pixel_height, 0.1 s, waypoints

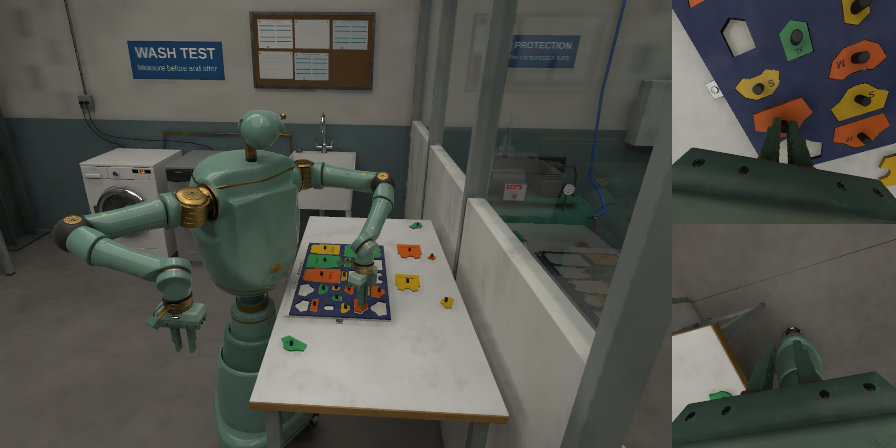R -379 703 854, 0 100 0, -100 0 10, 26. L 99 797 1213, -1 100 0, 60 0 80, 11. Base. Camera 827, 0 39 92, 100 -1 0

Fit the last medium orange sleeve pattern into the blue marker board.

R185345124500500501500 L361301025500500500490 B500500499
